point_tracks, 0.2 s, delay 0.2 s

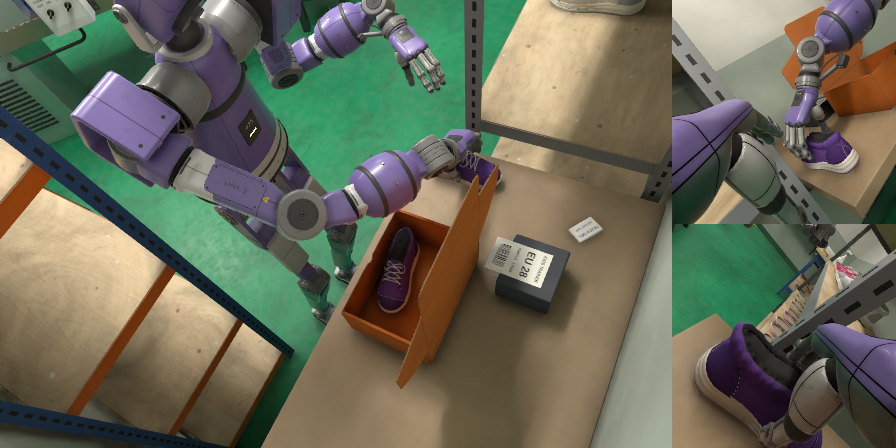R 301 -147 1186, 45 42 79, 36 -89 27, 62, tips 15 6 125, 21 83 125, 4 84 125, -13 86 122. L 209 -341 1216, 45 77 45, -28 -36 89, 96, tips 15 12 123, 21 -106 124, 4 -106 125, -12 -107 122. Base. Camera 1063, -23 -47 -85
0: (447.8, 132.9, 1.091)
1: (456.3, 176.1, 1.175)
2: (466.4, 146.5, 1.197)
3: (0.015, 0.006, 0.125)
4: (0.021, 0.083, 0.125)
5: (0.004, 0.084, 0.125)
6: (-0.013, 0.086, 0.122)
10: (401.4, 37.2, 1.162)
11: (410.5, 80.9, 1.268)
12: (431.1, 86.1, 1.164)
13: (0.015, 0.012, 0.123)
14: (0.021, -0.106, 0.124)
15: (0.004, -0.106, 0.125)
16: (-0.012, -0.107, 0.122)
base: (0.000, 0.000, 0.000)

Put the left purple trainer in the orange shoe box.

0: (447.8, 132.9, 1.091)
1: (457.1, 173.8, 1.177)
2: (465.6, 148.8, 1.195)
3: (0.015, 0.013, 0.125)
4: (0.021, 0.075, 0.125)
5: (0.004, 0.076, 0.125)
6: (-0.013, 0.079, 0.122)
10: (401.4, 37.2, 1.161)
11: (410.5, 80.9, 1.267)
12: (431.1, 86.1, 1.164)
